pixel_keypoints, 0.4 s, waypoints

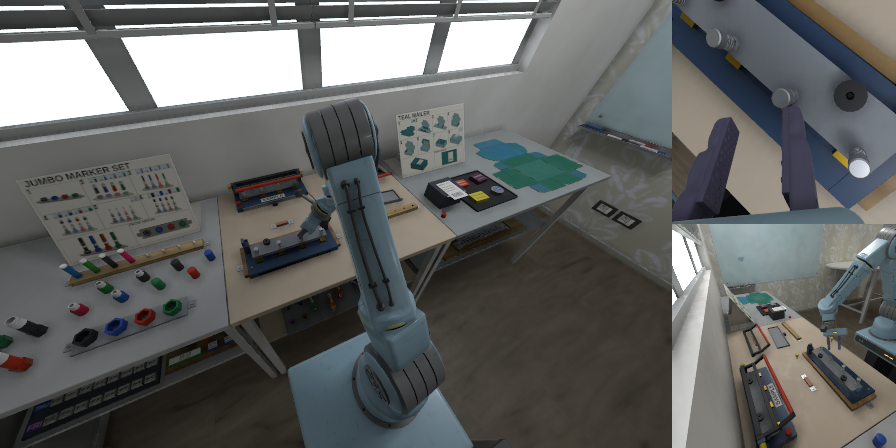R -105 14 773, -58 57 58, 28 -52 80, 33. Head -23 46. Camera 669, 0 -70 -72

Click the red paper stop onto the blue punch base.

R508471489488501536500494516 E500500
